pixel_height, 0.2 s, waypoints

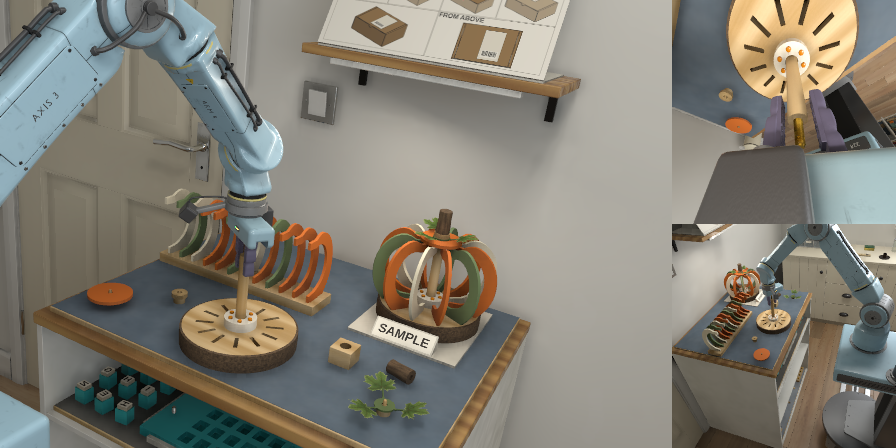R -104 452 1013, 0 100 0, 46 0 -89, 26. Base. Camera 610, 4 34 94, 99 -12 0

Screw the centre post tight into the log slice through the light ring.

R238261158500445500500 B500500500
